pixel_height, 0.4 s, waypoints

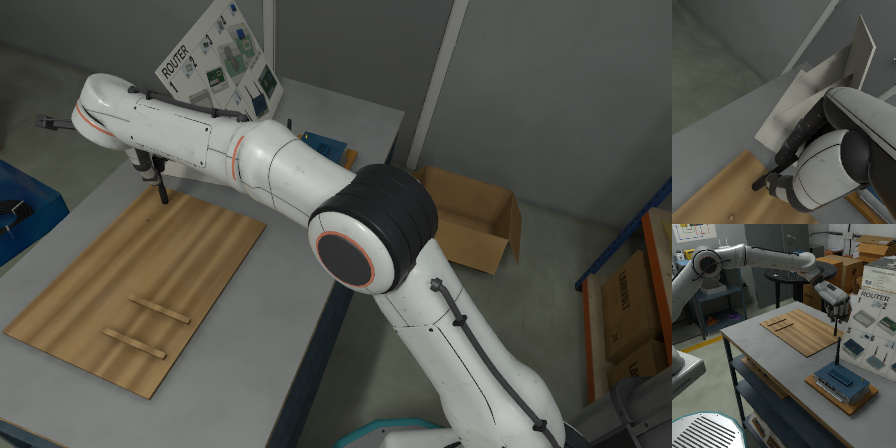R -289 627 671, -5 100 8, 5 -8 100, 4, tips 22 47 176, 23 83 178, 9 62 105, -14 57 94, -30 55 84. Camera 726, 8 74 67, 99 -11 0

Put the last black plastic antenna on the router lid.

R157169099500500500496t500505500i500493500m500500500r500500500l500501499
